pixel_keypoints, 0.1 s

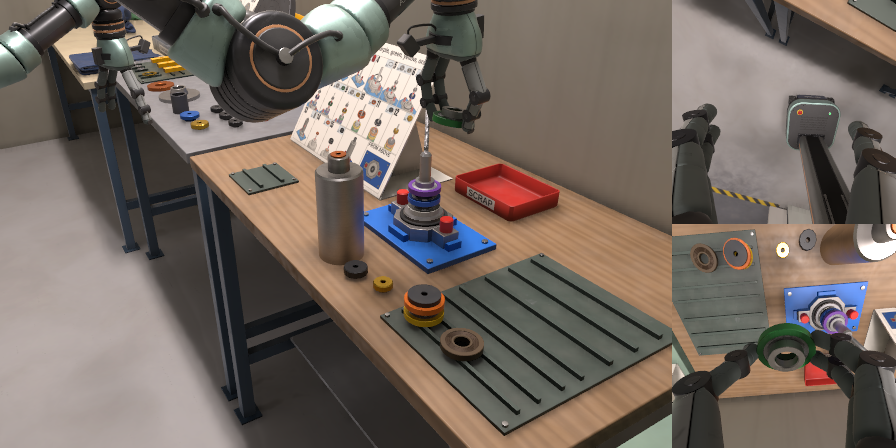R 169 -156 859, 10 84 54, -47 -43 77, 49, tips 0 -33 145, 12 34 146, -12 33 146. L -434 -235 1233, 3 88 48, 76 29 -58, 126, tips 0 75 145, 12 -74 147, -12 -74 147. Base. Camera 550, -3 -88 -48

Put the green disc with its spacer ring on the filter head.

R609192533622319549593306525t500525492i500480495m500479495 L278241500311339500271320500 B500500500
